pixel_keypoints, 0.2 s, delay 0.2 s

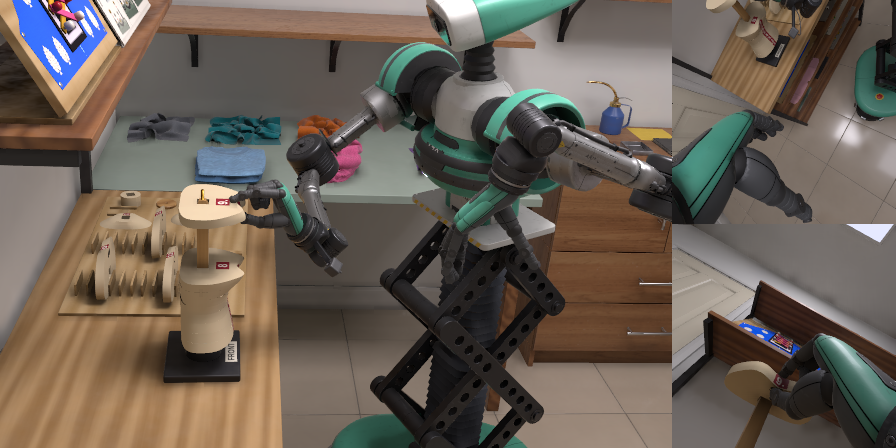R -177 -31 1486, -93 4 -36, 15 -87 -47, 4, tips 17 34 124, 16 61 126, 6 45 63, -10 43 56, -22 42 51. L 231 62 1231, 27 92 27, 88 -13 -46, 96, tips 15 12 123, 21 -106 124, 4 -106 125, -13 -107 122, -28 -104 102. Base. Camera 910, 6 -91 -41

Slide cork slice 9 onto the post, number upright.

R464470500400483501401461499t500497500i500503500m500500500r500500500l500500500 L637447500 B500500500
